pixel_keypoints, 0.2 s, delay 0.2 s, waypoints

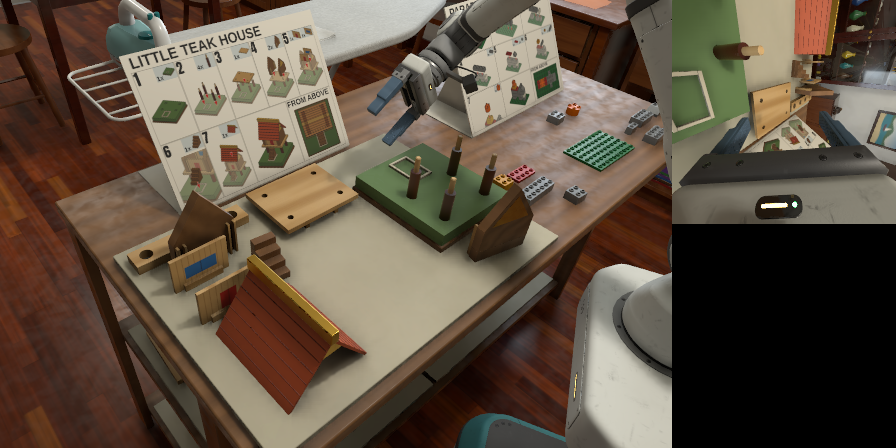R 86 -184 961, -65 75 -7, -31 -35 -88, 100. Base. Camera 651, 5 -75 -66

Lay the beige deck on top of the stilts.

R559311551517391518509322533 B500500500
